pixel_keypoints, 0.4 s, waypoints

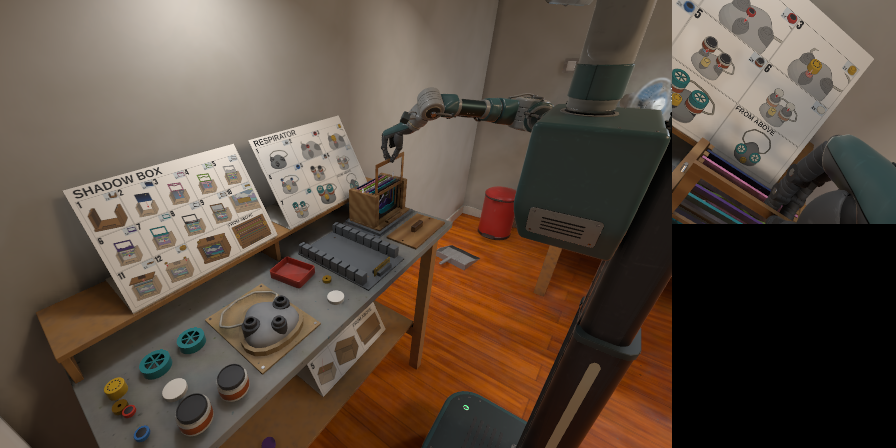R 187 -227 1103, -3 84 54, -73 -39 56, 0, tips 16 38 124, 24 52 126, 7 52 124, -10 43 56, -22 41 51. Base. Camera 1447, -4 -87 -50

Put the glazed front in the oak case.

R556375528554427527549423527t502511496i499494498m500495498r500500500l500500500 B500500500
